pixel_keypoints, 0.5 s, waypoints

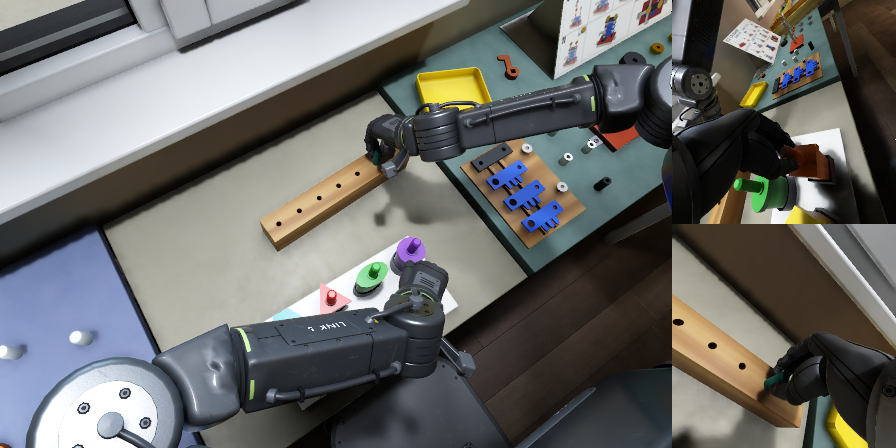R 81 -135 798, -5 38 92, -54 -79 29, 9, tips 13 27 105, 20 48 105, 5 48 105, -8 35 50, -18 34 45. L 135 114 652, -2 37 93, -46 82 -33, 10, tips 12 -27 105, 20 -51 106, 6 -48 106, -9 -35 50, -18 -34 45. Base. Camera 1535, 5 -37 -93

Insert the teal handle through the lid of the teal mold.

R551336500544400502537389499t501508497i499496499m500496499r500499501l500500500 L603578501578626497590587506t500508500i499492500m500488500r500501504l500500502
